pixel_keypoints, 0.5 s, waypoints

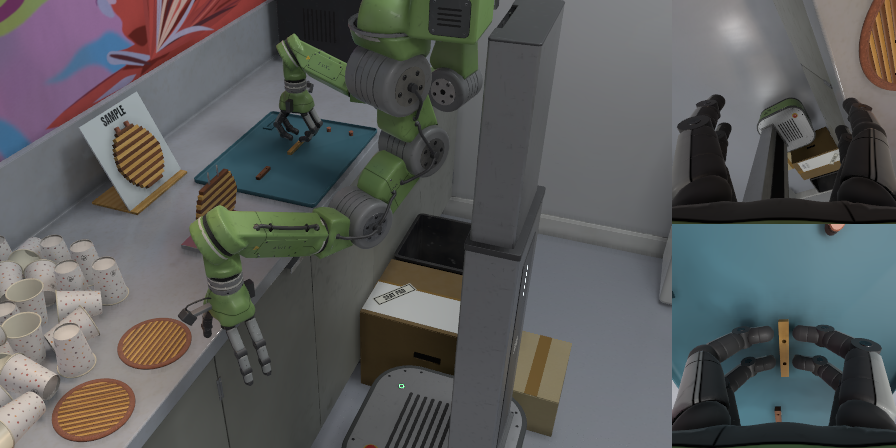R -103 -240 1995, 3 83 56, 92 20 -35, 18, tips 19 -17 130, 18 17 131, -18 17 131, -18 -17 131. L -180 225 1276, 3 83 56, -60 -44 67, 126, tips 18 74 147, 18 -74 147, -18 -74 147, -18 74 147. Base. Camera 940, -3 -83 -56

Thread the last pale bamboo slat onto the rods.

R460321504459377503467380505t500501500i500500500m500499500r500501500 L392609500 B500500500
